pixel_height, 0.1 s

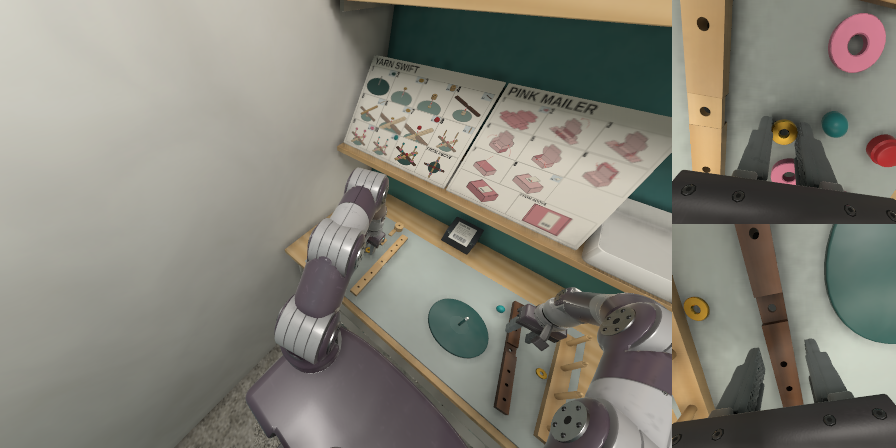R 570 748 206, 0 100 0, -82 0 58, 44. L 138 781 546, 0 100 1, -74 -1 68, 27. Base. Camera 810, 0 75 66, 100 0 0

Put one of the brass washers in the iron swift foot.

R518332062 L371248047500504500474 B500500500
